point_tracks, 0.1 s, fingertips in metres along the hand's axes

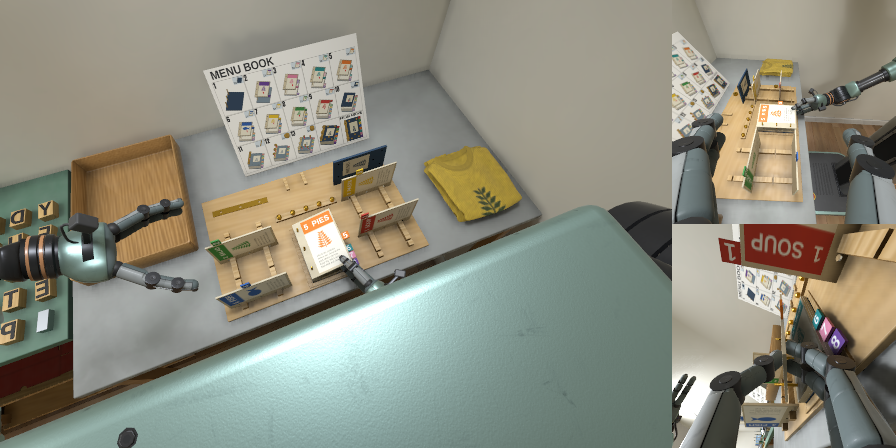R 23 93 749, -67 -62 41, 21 38 90, 0, tips 0 -7 145, 12 7 146, -12 7 146. L -256 33 497, 80 -7 59, 37 83 -41, 126, tips 0 75 145, 12 -74 147, -12 -74 147. Base. Camera 777, 0 -44 -90
0: (379.5, 295.4, 0.699)
1: (343.6, 259.5, 0.740)
2: (345.0, 261.6, 0.758)
3 thumb: (0.000, -0.007, 0.145)
4 index: (0.012, 0.007, 0.146)
5 middle: (-0.012, 0.007, 0.146)
10: (85.0, 252.2, 0.426)
11: (186.9, 283.7, 0.467)
12: (172.6, 207.0, 0.527)
13 thumb: (0.000, 0.075, 0.145)
14 index: (0.012, -0.074, 0.147)
15 middle: (-0.012, -0.074, 0.147)
base: (0.000, 0.000, 0.000)

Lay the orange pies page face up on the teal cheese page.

0: (379.5, 295.4, 0.699)
1: (343.7, 259.4, 0.740)
2: (345.1, 261.6, 0.758)
3 thumb: (0.000, 0.013, 0.133)
4 index: (0.012, -0.010, 0.138)
5 middle: (-0.012, -0.009, 0.138)
10: (85.1, 252.1, 0.426)
11: (186.9, 283.7, 0.467)
12: (172.7, 207.0, 0.527)
